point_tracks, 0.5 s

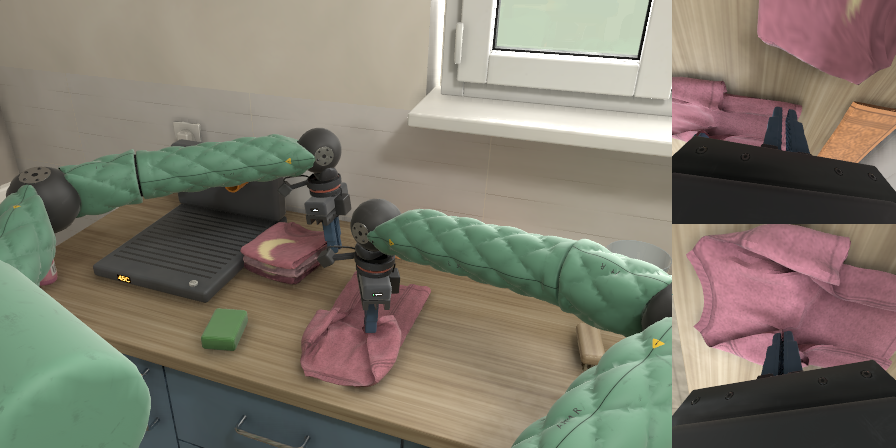R 63 183 1134, -3 87 49, -6 -49 87, 3. L -3 44 1293, 14 90 42, 41 -44 80, 7. Camera 744, -2 -88 -47
0: (373.0, 268.1, 1.076)
1: (370.1, 327.0, 1.124)
2: (368.6, 319.1, 1.144)
10: (324.8, 191.2, 1.243)
11: (336.2, 241.1, 1.304)
12: (330.8, 247.2, 1.282)

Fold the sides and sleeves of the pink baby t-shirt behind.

0: (368.9, 266.7, 1.073)
1: (366.2, 325.4, 1.123)
2: (364.5, 318.5, 1.140)
10: (324.8, 191.2, 1.243)
11: (336.4, 241.0, 1.304)
12: (330.7, 247.3, 1.282)
